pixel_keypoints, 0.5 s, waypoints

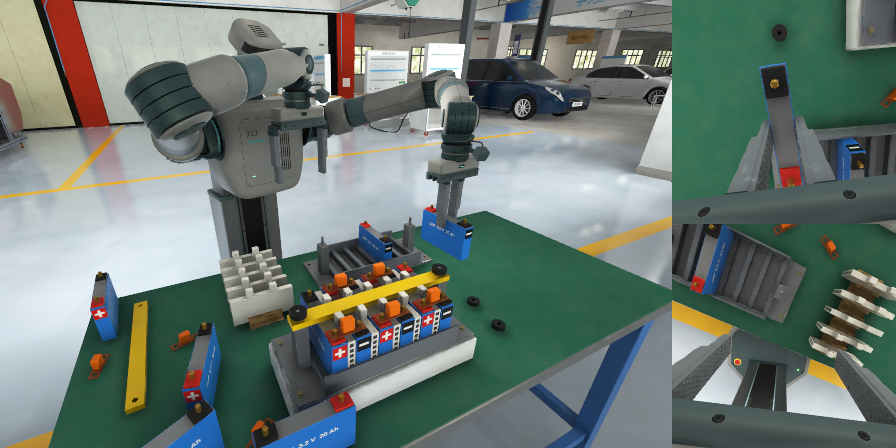R -91 -134 864, 1 91 42, -76 28 -59, 128. L 290 -9 860, 2 91 42, -88 21 -42, 27. Base. Camera 538, -2 -91 -42

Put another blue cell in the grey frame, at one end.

R462353501487415500441431500 L575397592567460591577457583 B500500500
